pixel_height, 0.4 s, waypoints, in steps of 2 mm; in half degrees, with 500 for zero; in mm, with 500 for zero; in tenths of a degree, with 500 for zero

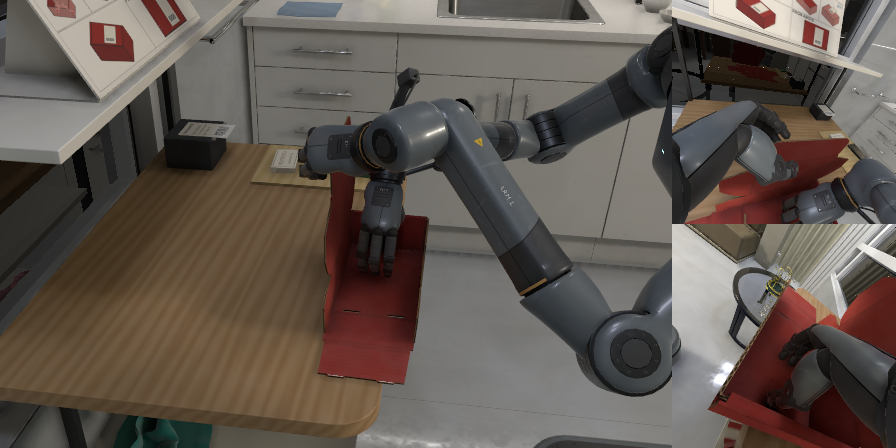R 95 688 1042, 0 100 3, -25 3 -97, 51, tips 17 13 124, 26 79 124, 6 80 124, -16 81 121. L 10 441 948, 13 61 78, 99 -2 -15, 35, tips 17 -21 123, 26 -73 124, 6 -73 125, -15 -73 121. Base. Camera 1487, 0 51 86, 100 -1 0

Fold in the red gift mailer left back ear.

R385261396502500499502t500500500i500503501m500500500r500500500 L344168527485518511509t500506500i500496500m500494500r500495500 B500500500
